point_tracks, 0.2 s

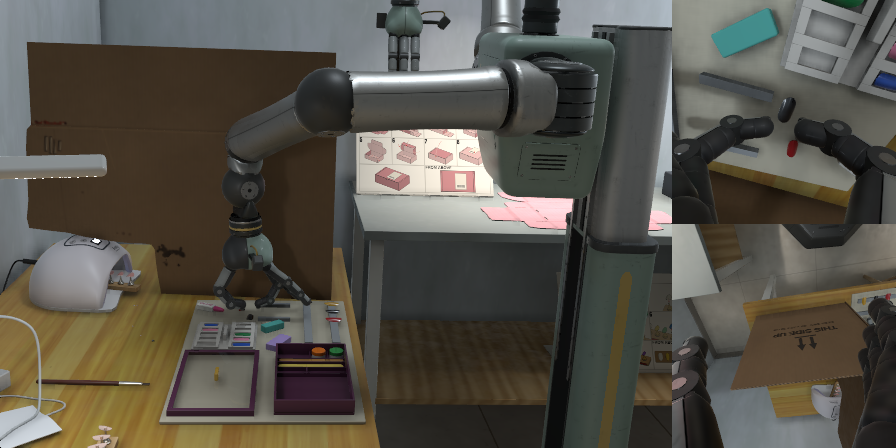R 139 -313 1651, -3 96 26, -2 26 -96, 126, tips 0 -75 145, 23 74 147, 0 74 147, -23 74 147. L -159 157 1441, 3 96 28, -97 9 -23, 15, tips 0 17 129, 23 -102 129, 0 -16 131, -23 -96 135. Base. Camera 565, 3 -96 -27
0: (403.1, 18.2, 1.619)
1: (398.1, 73.7, 1.721)
2: (402.1, 79.2, 1.580)
3: (0.000, -0.075, 0.145)
4: (0.023, 0.074, 0.147)
5: (0.000, 0.074, 0.147)
6: (-0.023, 0.074, 0.147)
10: (245.9, 246.1, 1.408)
11: (240.3, 308.5, 1.437)
12: (258.9, 306.4, 1.445)
13: (0.000, 0.017, 0.129)
14: (0.023, -0.102, 0.129)
15: (0.000, -0.016, 0.131)
16: (-0.023, -0.096, 0.135)
base: (0.000, 0.000, 0.000)

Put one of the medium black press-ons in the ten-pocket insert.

0: (403.1, 18.1, 1.619)
1: (398.1, 73.7, 1.721)
2: (402.2, 79.3, 1.580)
10: (246.0, 250.9, 1.409)
11: (240.3, 313.0, 1.440)
12: (259.2, 310.8, 1.448)
16: (-0.023, -0.101, 0.130)
